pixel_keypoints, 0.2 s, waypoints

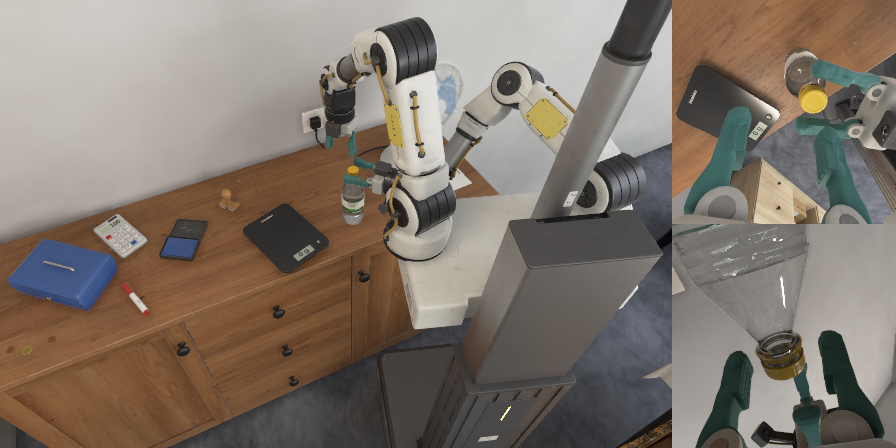R 47 -138 1240, -91 -30 30, -42 70 -58, 52. L 12 -194 1195, 3 65 76, 88 35 -33, 50. Camera 1839, -2 -65 -76

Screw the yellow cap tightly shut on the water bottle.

R560438500521408499511432502 L503324500516389500492377500
